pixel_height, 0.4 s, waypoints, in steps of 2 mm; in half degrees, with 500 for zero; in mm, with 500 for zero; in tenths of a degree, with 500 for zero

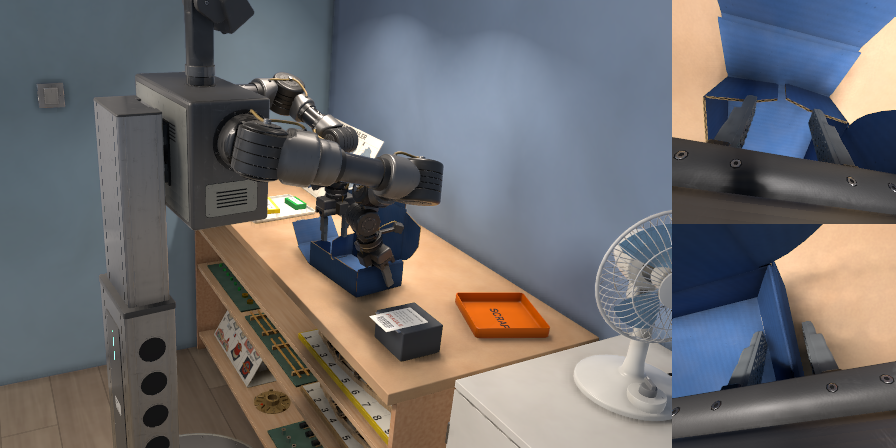R 177 795 1646, 35 91 23, 54 0 -84, 40. L 38 748 1827, 1 100 0, 84 -1 54, 59. Base. Camera 1629, 2 36 93, 100 -6 0

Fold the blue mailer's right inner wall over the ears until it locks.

R383278416500501500474 L333235438500500501501 B500500500
